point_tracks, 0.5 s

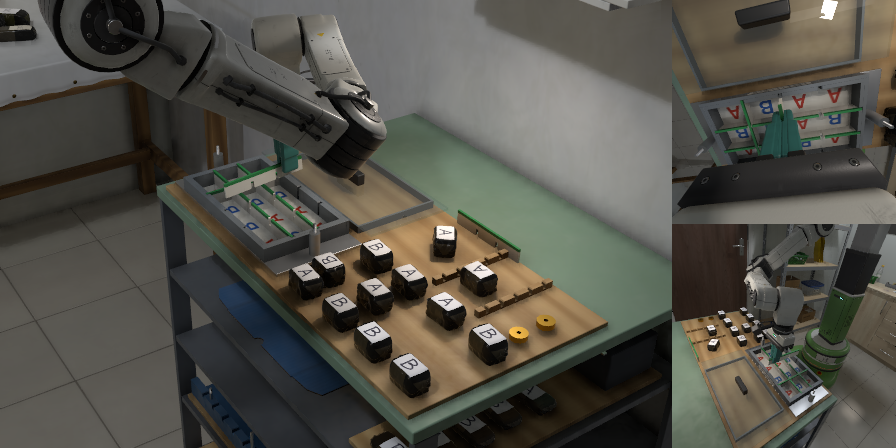R -83 -105 1664, 6 83 55, 56 43 -71, 3. Base. Camera 871, 1 -86 -52
0: (280.3, 98.1, 1.598)
1: (283.2, 158.9, 1.672)
2: (290.2, 164.1, 1.656)
base: (0.000, 0.000, 0.000)

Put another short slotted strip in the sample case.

0: (279.5, 107.9, 1.609)
1: (282.7, 168.1, 1.683)
2: (288.8, 172.7, 1.668)
